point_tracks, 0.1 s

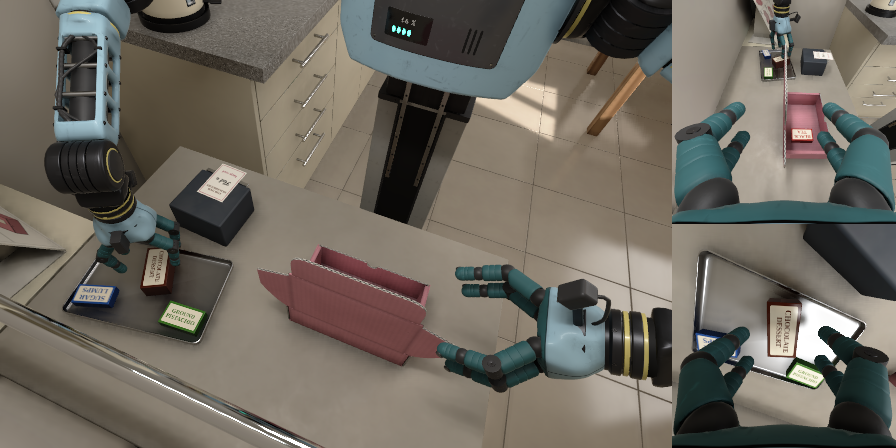R -328 55 658, -5 57 82, 98 -13 15, 71, tips 19 -43 131, 19 44 131, -19 44 131, -19 -44 131. L 145 109 429, -82 -1 57, 37 -76 53, 80, tips 19 48 131, 19 -48 131, -19 -48 131, -19 48 131. Base. Camera 666, 5 -58 -81
0: (120.2, 213.8, 0.560)
1: (121.1, 257.8, 0.651)
2: (175.5, 250.6, 0.665)
3: (0.019, -0.043, 0.131)
4: (0.019, 0.044, 0.131)
5: (-0.019, 0.044, 0.131)
6: (-0.019, -0.044, 0.131)
10: (587.6, 336.6, 0.362)
11: (469.5, 280.8, 0.456)
12: (452.5, 359.2, 0.403)
13: (0.019, 0.048, 0.131)
14: (0.019, -0.048, 0.131)
15: (-0.019, -0.048, 0.131)
16: (-0.019, 0.048, 0.131)
base: (0.000, 0.000, 0.000)

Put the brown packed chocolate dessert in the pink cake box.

0: (121.8, 216.8, 0.566)
1: (124.4, 259.3, 0.658)
2: (174.6, 253.4, 0.670)
3: (0.019, -0.037, 0.131)
4: (0.019, 0.040, 0.130)
5: (-0.019, 0.040, 0.130)
6: (-0.019, -0.038, 0.131)
10: (587.7, 336.4, 0.362)
11: (469.5, 280.6, 0.456)
12: (452.6, 359.1, 0.403)
13: (0.019, 0.048, 0.130)
14: (0.019, -0.049, 0.131)
